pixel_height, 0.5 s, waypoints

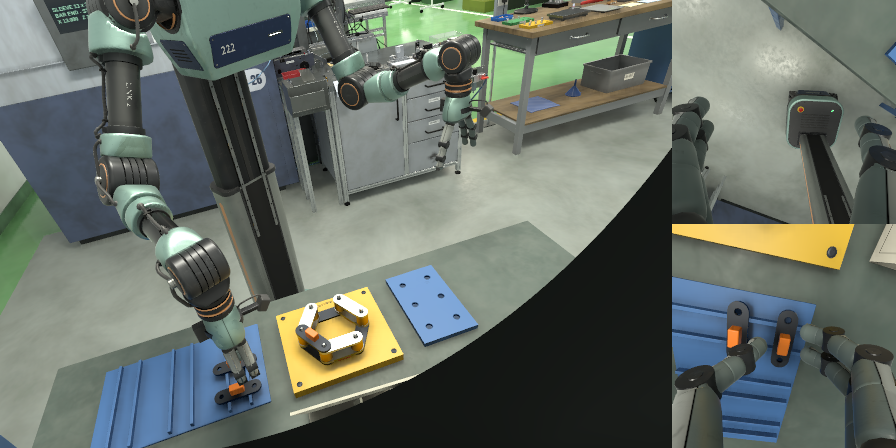R -254 595 434, 0 100 0, 51 0 -86, 30, tips 0 -24 146, 12 22 146, -12 23 146. L 240 470 916, 0 100 0, -67 0 -74, 126, tips 0 75 145, 12 -74 147, -12 -74 147. Base. Camera 680, -8 58 81, 99 14 0

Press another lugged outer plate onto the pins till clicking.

R230377063500527500501t500500500i500500500m500500500 L454151210 B500500500
